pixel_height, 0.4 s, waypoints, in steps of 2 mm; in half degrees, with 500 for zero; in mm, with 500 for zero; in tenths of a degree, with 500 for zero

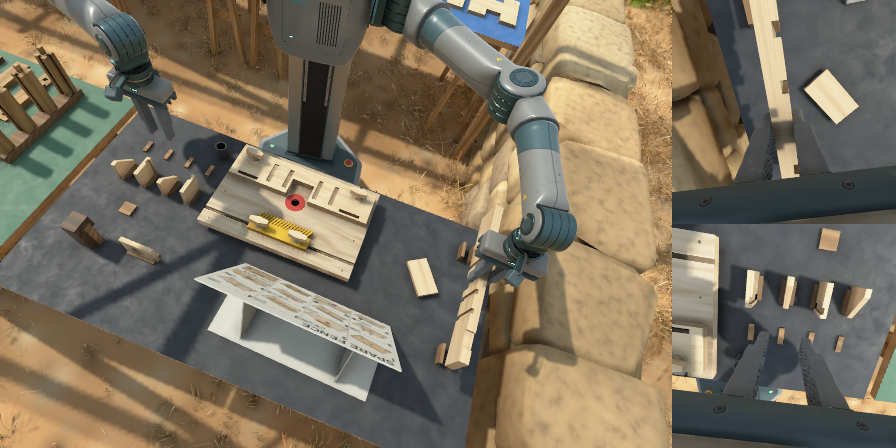R -350 749 645, 0 100 1, -94 0 34, 38. L 442 774 297, 0 100 0, -92 0 39, 21. Base. Camera 1748, 11 87 48, 99 -13 0

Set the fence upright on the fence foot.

R160130500500500500500 L422242494500552500480 B500500500
